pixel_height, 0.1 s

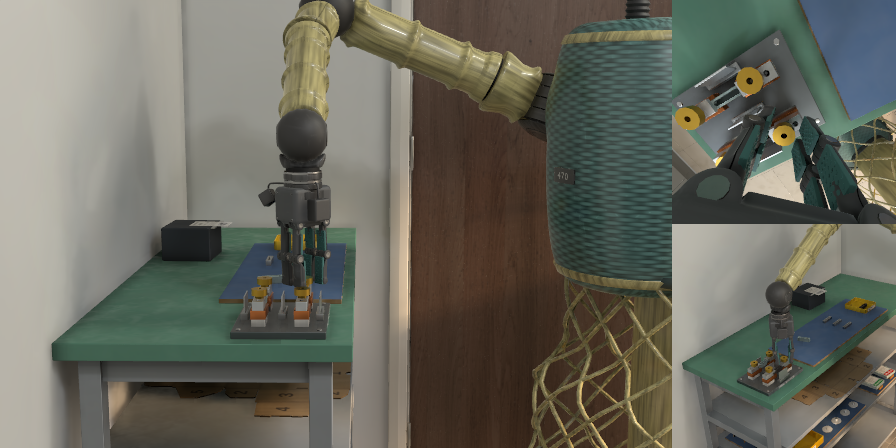R -53 319 1486, 1 100 0, 74 -1 67, 33. Camera 394, 0 16 99, 100 0 0

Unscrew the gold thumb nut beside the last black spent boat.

R303272076501553500500
